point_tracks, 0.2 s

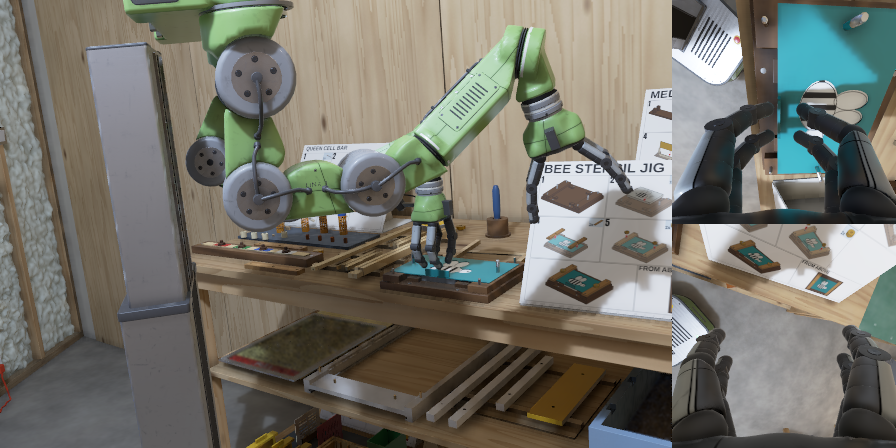R 393 -43 1078, 43 87 24, 86 -31 -40, 126, tips 18 -74 147, 18 74 147, -18 74 147, -18 -74 147. L 218 78 1446, 12 97 23, 62 -26 74, 24, tips 18 21 147, 18 -19 147, -18 -19 147, -18 20 147. Base. Camera 461, -10 -97 -20
0: (550.7, 129.8, 1.050)
1: (532.5, 211.0, 1.107)
2: (622.9, 181.3, 1.049)
3: (0.018, -0.074, 0.147)
4: (0.018, 0.074, 0.147)
5: (-0.018, 0.074, 0.147)
6: (-0.018, -0.074, 0.147)
10: (429.9, 205.3, 1.419)
11: (440.0, 255.7, 1.463)
12: (429.6, 261.7, 1.430)
13: (0.018, 0.021, 0.147)
14: (0.018, -0.019, 0.147)
15: (-0.018, -0.019, 0.147)
16: (-0.018, 0.020, 0.147)
base: (0.000, 0.000, 0.000)

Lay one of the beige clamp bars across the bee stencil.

0: (550.4, 129.7, 1.050)
1: (532.3, 210.9, 1.107)
2: (622.6, 181.1, 1.049)
10: (425.2, 189.2, 1.450)
11: (439.4, 237.1, 1.503)
12: (423.9, 246.0, 1.453)
13: (0.018, 0.033, 0.147)
14: (0.018, -0.033, 0.147)
15: (-0.018, -0.033, 0.147)
16: (-0.018, 0.033, 0.147)
